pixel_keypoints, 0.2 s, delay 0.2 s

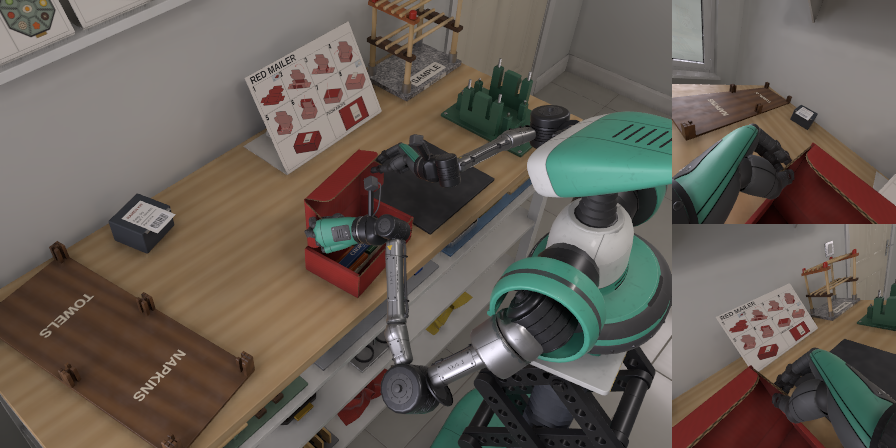R 102 -142 1734, -81 33 48, 11 -72 69, 0, tips 18 38 124, 24 53 126, 9 52 125, -10 43 56, -22 42 51. L -42 -6 1593, -32 -15 94, 93 -26 27, 0, tips 15 -39 124, 21 -54 126, 3 -50 124, -10 -43 56, -22 -42 51. Base. Camera 1330, 0 -70 -71

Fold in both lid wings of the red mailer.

R588411497545440494545433494t501526488i496485494m496487493r500500500l501499500 L513524508500505507492508507t503474488i498518492m502511494r500500500l500500500 B500500500
